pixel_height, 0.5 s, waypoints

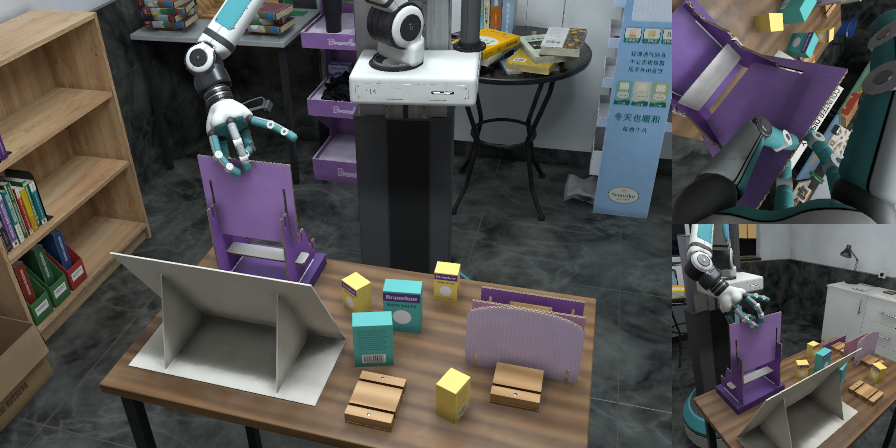R -236 711 1349, 35 72 -60, -46 -43 -78, 28, tips 0 14 126, 110 -36 130, 13 23 150, -14 21 149, -35 -11 147. Base. Camera 1035, -3 54 84, 100 6 0

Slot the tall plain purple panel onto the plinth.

R251193254500500500485t500509489i501500499m496490496r504490496l499500500 B500500500
